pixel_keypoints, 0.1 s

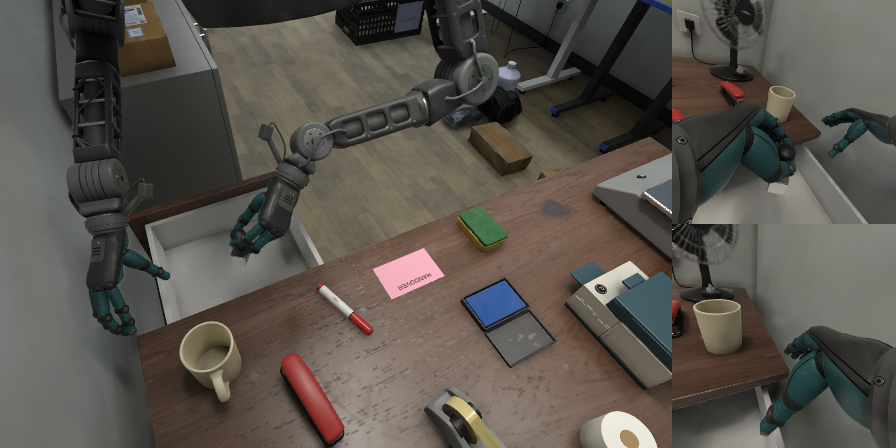R -340 137 688, 37 72 58, -21 68 -71, 96, tips 15 -12 123, 21 106 124, 4 106 125, -13 107 122. L -183 22 725, -75 52 41, -19 -76 61, 20, tips 15 -29 124, 24 -65 125, 6 -63 124, -10 -43 56. Camera 1405, 3 -62 -78

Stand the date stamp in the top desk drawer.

R263545500 L432479541392514539390529552t501487496i498508498m500506498r500500500
